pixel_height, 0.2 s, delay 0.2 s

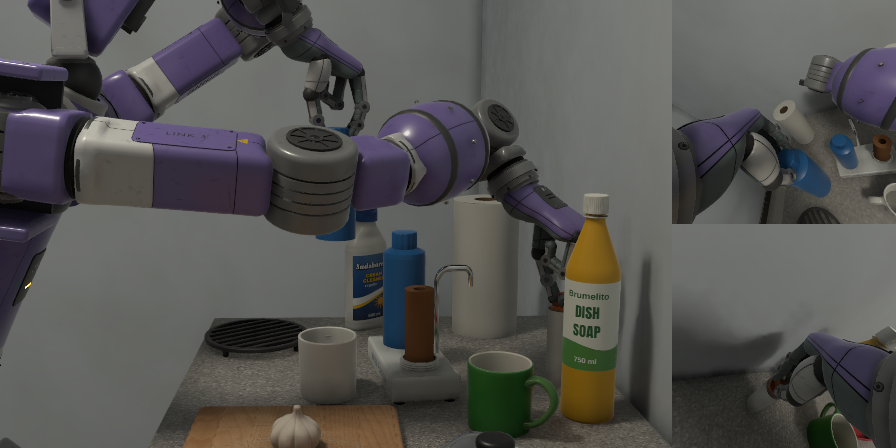R 278 255 977, 1 100 0, 78 -1 -63, 2, tips 15 38 124, 25 55 126, 7 53 125, -10 43 56. L 0 59 1098, 0 100 0, -88 -1 -48, 24, tips 15 -26 124, 24 -66 126, 6 -65 125, -10 -43 55. Base. Camera 371, 0 17 99, 100 1 0

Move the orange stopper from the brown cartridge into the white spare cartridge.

R561300106500500501498t501519493i497489496m499493497r500500500 L336129312500500500485t503478493i497515495m500508497r500501501
